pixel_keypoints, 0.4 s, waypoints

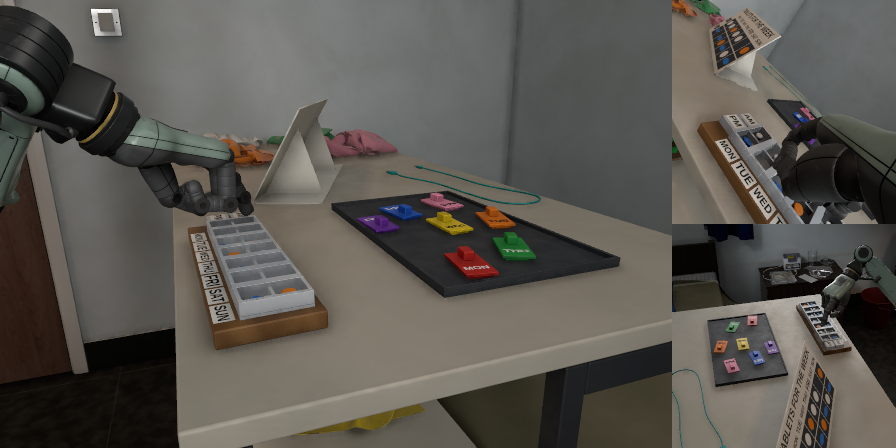R -160 12 598, 17 89 43, 68 -42 60, 0, tips 41 93 113, 37 131 145, 7 48 77, -13 45 71. Base. Camera 230, -3 -96 -29

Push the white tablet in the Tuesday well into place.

R340375499364520499377510499t501501500i500499500m500500500r500500500 B500500500
